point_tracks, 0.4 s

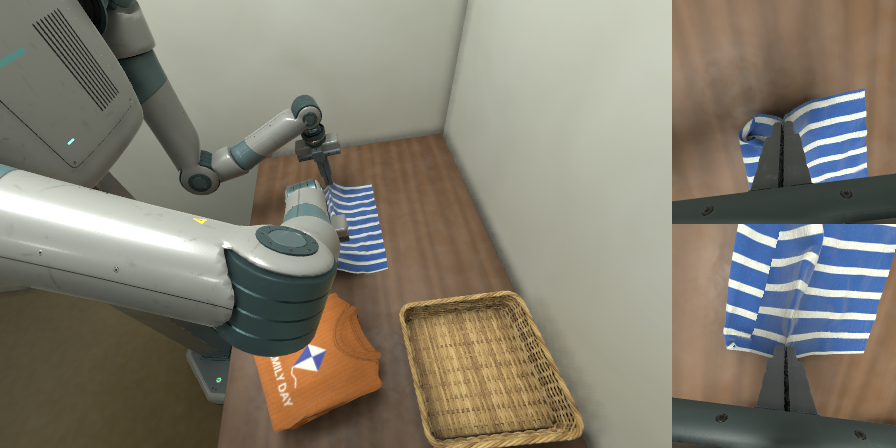R -7 102 808, 21 59 78, 98 -17 -13, 2. L -24 -145 1001, 21 59 78, 98 -17 -13, 2. Base. Camera 764, -12 -61 -79
0: (321.5, 236.2, 0.715)
1: (328.4, 261.5, 0.810)
2: (336.3, 260.2, 0.807)
10: (318.6, 151.6, 0.907)
11: (331.0, 178.9, 0.999)
12: (324.6, 180.1, 1.002)
base: (0.000, 0.000, 0.000)

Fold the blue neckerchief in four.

0: (315.3, 226.3, 0.694)
1: (325.4, 253.4, 0.788)
2: (333.0, 252.5, 0.784)
10: (320.6, 141.6, 0.883)
11: (334.4, 170.5, 0.973)
12: (328.4, 171.6, 0.977)
